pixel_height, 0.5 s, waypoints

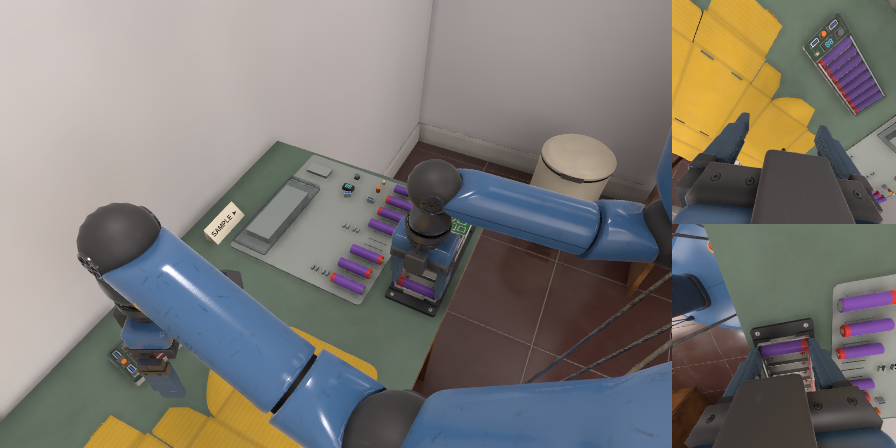R 122 677 481, 0 100 0, -88 0 48, 67. L -219 569 298, 0 100 0, 2 0 100, 94. Camera 717, -2 74 67, 100 3 0

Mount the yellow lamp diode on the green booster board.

R413255059500502500460 L181350149
